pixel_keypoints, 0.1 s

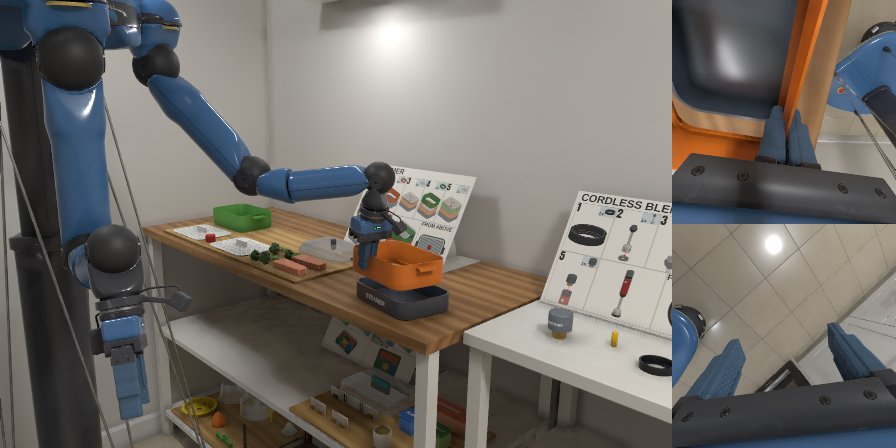R -289 257 873, 17 98 -8, 21 -12 -97, 94. L 73 97 1490, -12 91 40, -86 11 -50, 7. Base. Camera 530, 0 -97 -22

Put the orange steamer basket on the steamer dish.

R288641500 L539493488530560490536559487 B500500500
